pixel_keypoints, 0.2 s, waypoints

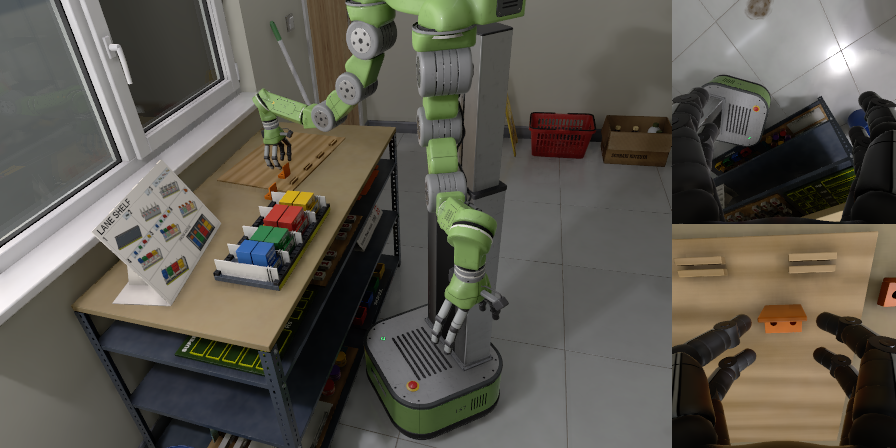R -221 -249 1986, 18 83 52, -44 54 -72, 57, tips 18 -36 147, 18 37 147, -18 37 147, -18 -36 147. L 282 222 1074, 10 82 56, -81 40 -44, 126, tips 18 74 147, 18 -74 147, -18 -74 147, -18 74 147. Base. Camera 957, -10 -82 -56

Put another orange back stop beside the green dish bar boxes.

R437369503449404501440415505t500506500i500495500m500494500r500506500 L631589500604677500651628500 B500500500
